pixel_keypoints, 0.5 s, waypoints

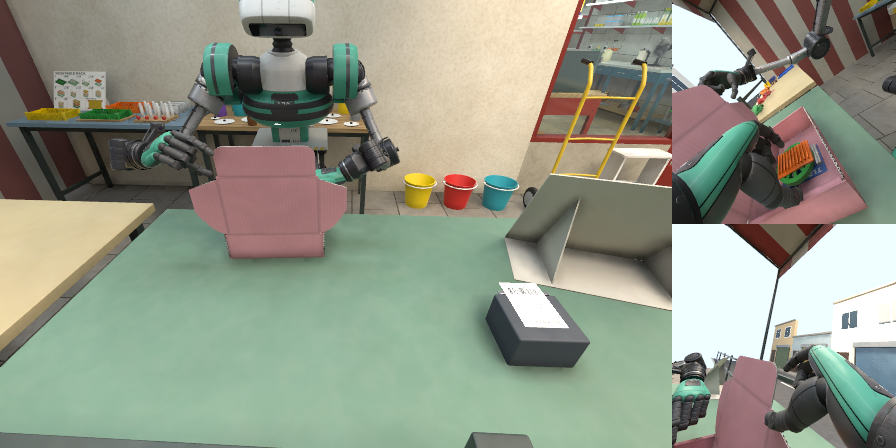R -281 -134 668, 89 42 18, 36 -41 -84, 44, tips 15 7 125, 15 87 126, 6 44 74, -10 40 66, -22 39 60. L -75 -55 854, -36 79 49, 93 27 25, 43, tips 15 -7 125, 15 -87 125, 6 -44 75, -10 -40 66, -21 -39 60. Base. Camera 1297, 1 -85 -53

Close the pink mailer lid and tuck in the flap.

R328379517380428520382402513t500500500i500500500m500500500r500500500l500500500 L487419509484481509460470507t500501500i500500500m500501499r500500499l500499499 B500500500
